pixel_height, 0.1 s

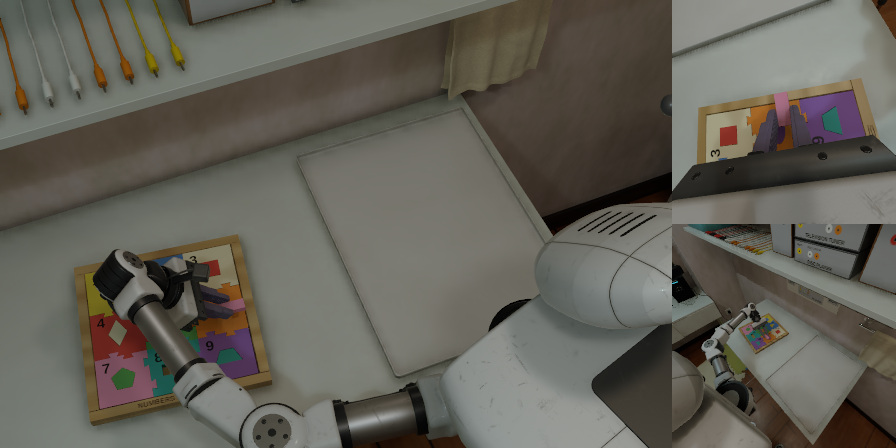R -188 1352 746, 62 76 19, 29 0 -96, 18. Base. Camera 1426, 0 83 56, 100 -1 0

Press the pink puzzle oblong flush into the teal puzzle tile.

R194329071500502501499
